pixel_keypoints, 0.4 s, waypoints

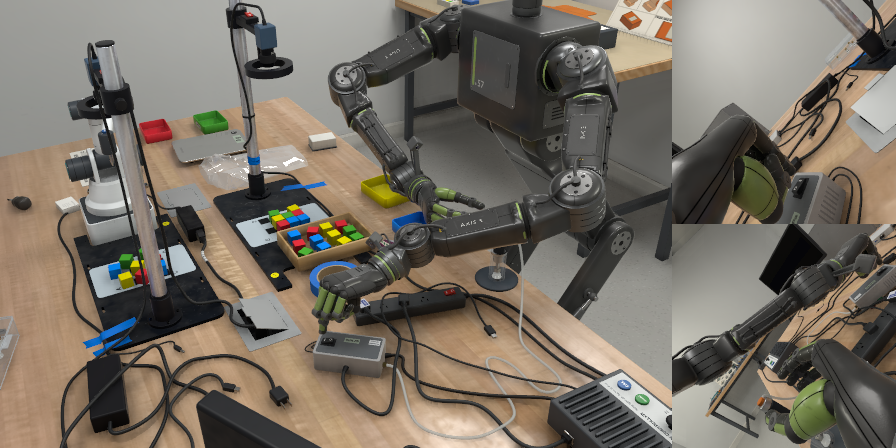R 280 -25 1396, 87 22 -45, -49 47 -73, 40, tips 15 20 124, 21 75 125, 4 74 125, -13 74 121, -27 77 109. L -21 186 1220, -37 92 10, 82 27 51, 0, tips 21 -44 80, 17 -46 124, 6 -44 74, -10 -40 66, -22 -39 60. Base. Camera 846, -5 -86 -51

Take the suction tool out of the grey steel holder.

R603486491663493493653516489t500499500i500501500m500501500r500502500l500501500 L512562500t500500500i499498501m500500500r500500500l501501501 B500500500
